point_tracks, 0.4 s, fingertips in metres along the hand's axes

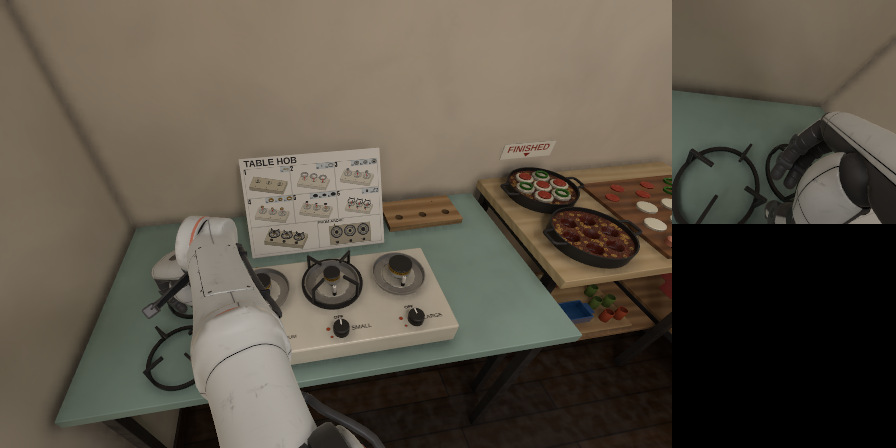R -318 185 730, 1 75 67, -82 -37 43, 26, tips 21 43 176, 34 90 178, 9 90 178, -14 57 94, -31 55 85. Base. Camera 762, 0 -74 -67
0: (173.4, 271.5, 0.650)
1: (198.4, 311.7, 0.720)
2: (185.2, 301.6, 0.740)
3 thumb: (0.021, 0.043, 0.176)
4 index: (0.034, 0.090, 0.178)
5 middle: (0.009, 0.090, 0.178)
6 ring: (-0.014, 0.057, 0.094)
7 little: (-0.031, 0.055, 0.085)
base: (0.000, 0.000, 0.000)

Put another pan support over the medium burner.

0: (171.6, 287.1, 0.671)
1: (196.0, 324.1, 0.743)
2: (183.2, 313.9, 0.762)
4 index: (0.033, 0.091, 0.177)
7 little: (-0.030, 0.055, 0.085)
